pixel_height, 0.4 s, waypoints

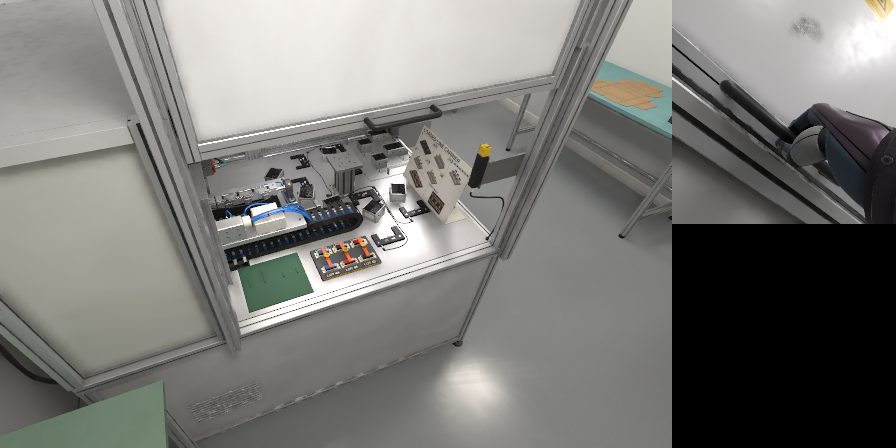R -85 1239 2110, 31 54 -78, 20 -84 -50, 0, tips 13 45 99, 15 49 106, 4 40 103, -10 45 101, -25 54 93. Base. Camera 1252, 0 69 72, 100 0 0

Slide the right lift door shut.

R322135003500500500500t503512493i501481493m500498499r500499500l502493498 B500500500
